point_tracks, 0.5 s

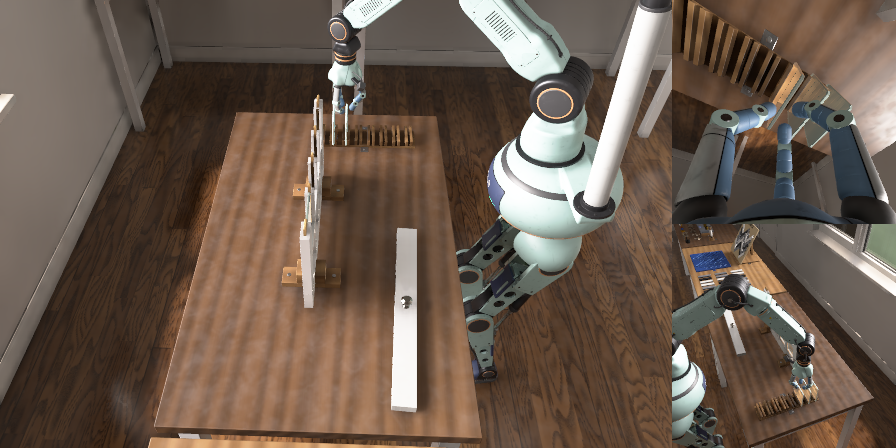R 27 -347 1680, 1 69 72, -100 -2 3, 22, tips 0 -19 147, 17 10 147, -16 10 146. Base. Camera 1097, 0 -69 -72
0: (344.4, 68.6, 1.594)
1: (351.5, 105.0, 1.680)
2: (337.1, 104.8, 1.681)
3: (0.000, -0.019, 0.147)
4: (0.017, 0.010, 0.147)
5: (-0.016, 0.010, 0.146)
base: (0.000, 0.000, 0.000)

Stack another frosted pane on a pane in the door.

0: (344.9, 71.5, 1.599)
1: (351.7, 107.7, 1.685)
2: (337.4, 107.4, 1.686)
3: (0.000, -0.019, 0.146)
